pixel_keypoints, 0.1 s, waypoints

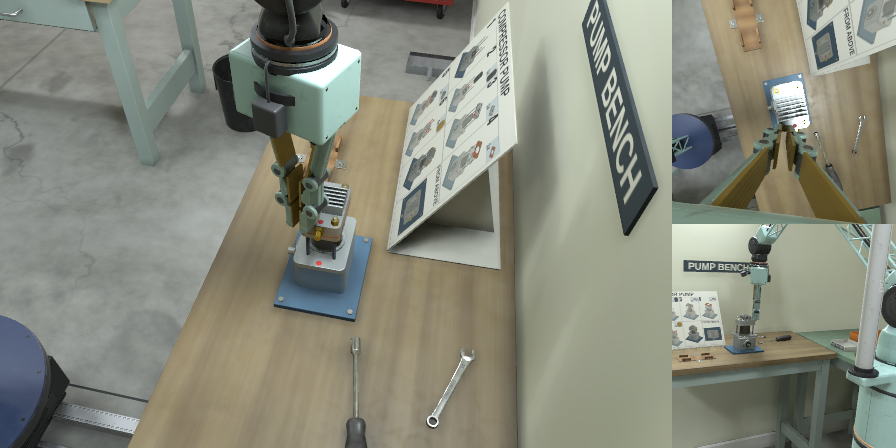R -46 -17 745, -1 68 73, 85 40 -35, 9. Base. Camera 725, 2 -68 -74

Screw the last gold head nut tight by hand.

R464376500456471502476488498 B500500500
